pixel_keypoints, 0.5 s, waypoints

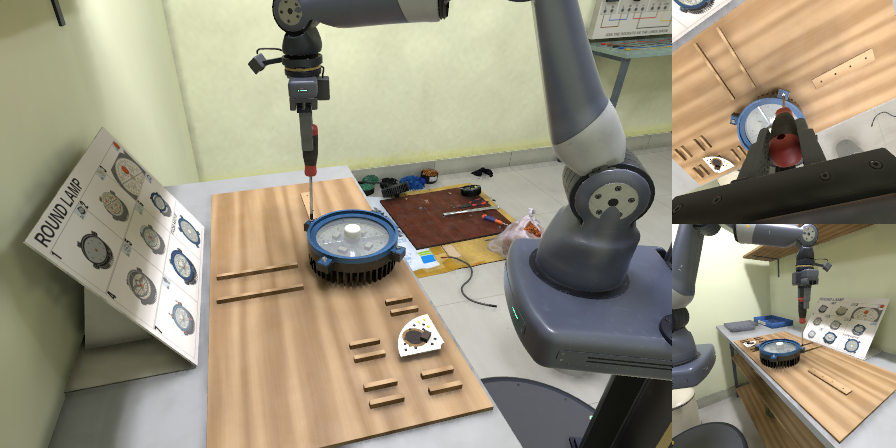R -54 -158 824, 3 85 52, -3 -52 85, 31. Camera 545, -2 -85 -52

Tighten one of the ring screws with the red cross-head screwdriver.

R465273501479374517460369485
